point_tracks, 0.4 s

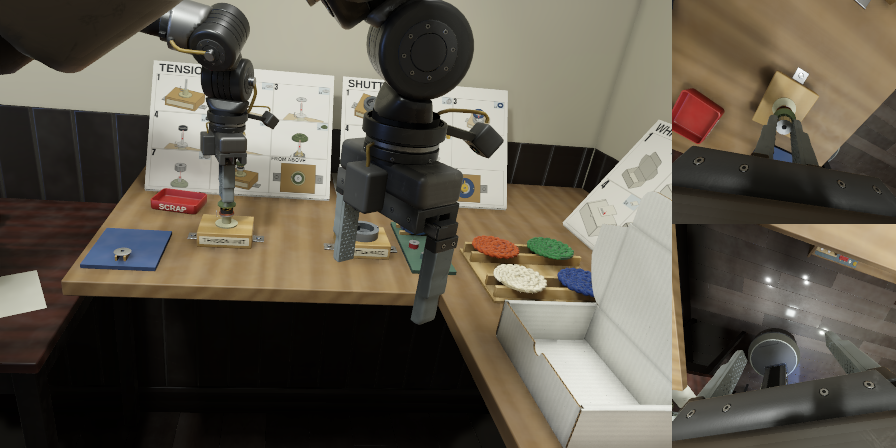R 43 49 494, -10 90 41, 56 39 -73, 110. L -203 -58 965, -10 90 41, 37 42 -83, 20. Camera 462, 10 -90 -41
0: (399.0, 153.6, 0.444)
1: (341.0, 245.8, 0.541)
2: (427.4, 310.4, 0.446)
10: (226.4, 128.3, 0.916)
11: (227.6, 195.7, 0.949)
12: (223.5, 187.8, 0.982)

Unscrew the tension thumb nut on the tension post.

0: (399.1, 153.4, 0.444)
1: (341.2, 245.6, 0.541)
2: (427.5, 310.0, 0.447)
10: (226.8, 128.6, 0.916)
11: (221.2, 197.2, 0.941)
12: (230.3, 186.9, 0.991)
